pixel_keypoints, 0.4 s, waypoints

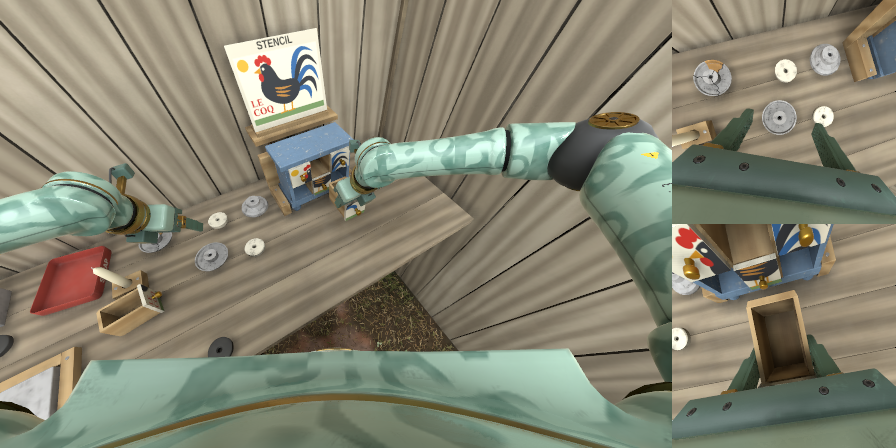R 36 -70 626, -21 22 95, 86 -42 29, 57. L -370 7 525, -2 17 99, 100 -2 2, 82. Base. Camera 1454, 0 -57 -83

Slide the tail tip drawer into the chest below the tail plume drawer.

R531421610508453594526440588 L298488501 B500500500
